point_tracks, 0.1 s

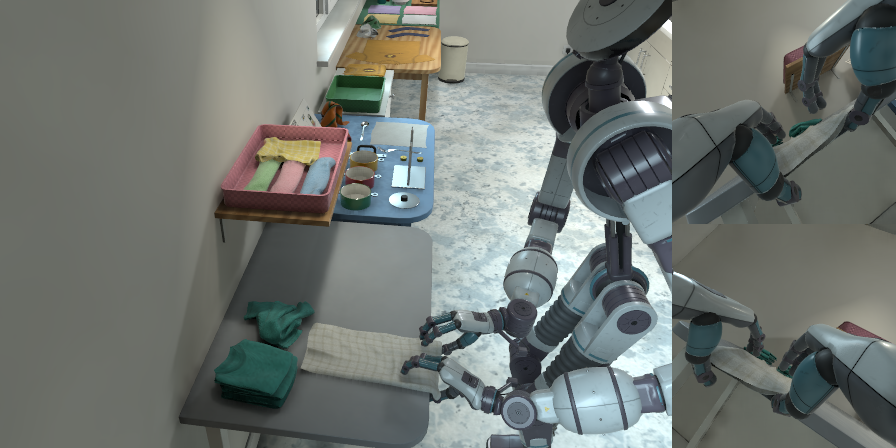R 263 327 1547, -78 57 25, -60 -60 -52, 45, tips 21 25 153, 30 91 155, 6 91 154. L 217 406 1473, -71 33 62, 56 80 22, 86, tips 21 -5 153, 30 -111 154, 6 -111 154. Base. Camera 1892, -1 -83 -56
0: (469.8, 320.7, 1.517)
1: (438.5, 349.9, 1.564)
2: (426.1, 338.0, 1.530)
3: (0.021, 0.025, 0.153)
4: (0.030, 0.091, 0.155)
5: (0.006, 0.091, 0.154)
10: (458.9, 372.9, 1.398)
11: (430.1, 395.7, 1.484)
12: (408.5, 365.3, 1.461)
13: (0.021, -0.005, 0.153)
14: (0.030, -0.111, 0.154)
15: (0.006, -0.111, 0.154)
base: (0.000, 0.000, 0.000)

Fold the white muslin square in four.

0: (469.8, 320.6, 1.517)
1: (438.6, 350.0, 1.564)
2: (426.1, 338.0, 1.529)
10: (459.6, 371.8, 1.397)
11: (429.7, 393.5, 1.481)
12: (410.0, 365.6, 1.460)
13: (0.021, -0.010, 0.153)
14: (0.030, -0.107, 0.154)
15: (0.006, -0.109, 0.154)
